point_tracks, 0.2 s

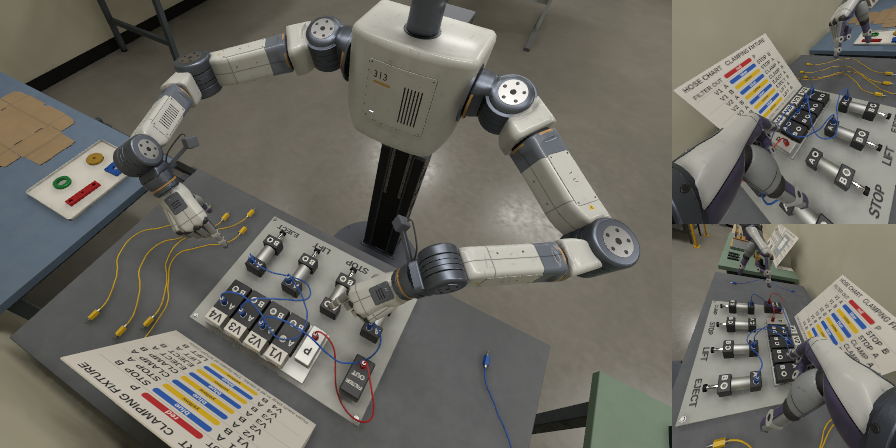R -285 7 827, 27 40 88, 49 73 -48, 69, tips 15 -12 123, 15 101 125, 6 44 74, -10 40 66, -22 39 59. L 44 153 748, -18 28 94, 90 -34 27, 72, tips 15 12 123, 15 -106 124, 6 -44 74, -10 -40 66, -22 -39 59. Base. Camera 897, 3 -57 -82
0: (182.1, 203.6, 0.722)
1: (209.2, 212.7, 0.849)
2: (221.3, 240.2, 0.806)
3: (0.015, -0.012, 0.123)
4: (0.015, 0.101, 0.125)
5: (0.006, 0.044, 0.074)
6: (-0.010, 0.040, 0.066)
7: (-0.022, 0.039, 0.059)
10: (371.2, 288.5, 0.634)
11: (374.3, 285.7, 0.760)
12: (336.4, 302.8, 0.735)
13: (0.015, 0.012, 0.123)
14: (0.015, -0.106, 0.124)
15: (0.006, -0.044, 0.074)
16: (-0.010, -0.040, 0.066)
17: (-0.022, -0.039, 0.059)
base: (0.000, 0.000, 0.000)

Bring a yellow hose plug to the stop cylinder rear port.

0: (183.1, 202.4, 0.726)
1: (210.6, 213.8, 0.849)
2: (221.2, 235.4, 0.816)
3: (0.015, 0.003, 0.123)
4: (0.015, 0.092, 0.125)
6: (-0.010, 0.040, 0.065)
7: (-0.021, 0.039, 0.059)
10: (368.2, 287.9, 0.634)
11: (367.8, 286.7, 0.757)
12: (337.4, 299.6, 0.737)
13: (0.015, -0.004, 0.125)
14: (0.015, -0.095, 0.126)
